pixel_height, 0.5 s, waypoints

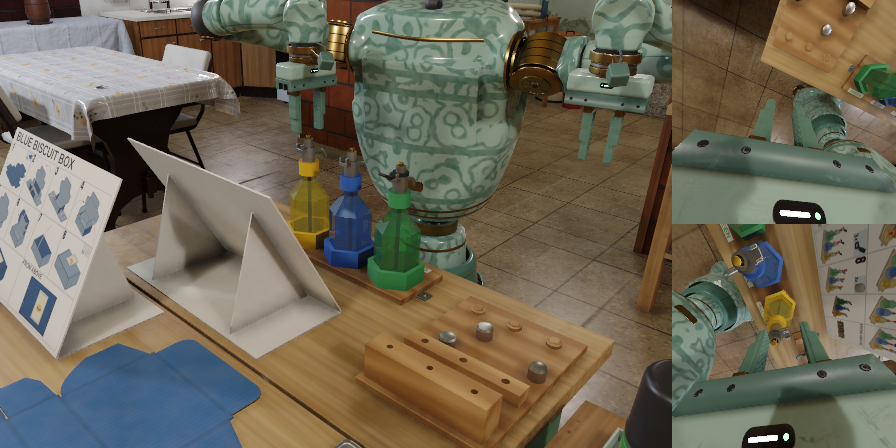R -53 310 1146, 1 100 -2, -76 0 -65, 44. L 402 282 885, -1 100 -1, -84 0 53, 25. Base. Camera 590, 0 42 91, 100 -1 0

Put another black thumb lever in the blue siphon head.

R269142222500421502500 L595152308500500500500 B500500500
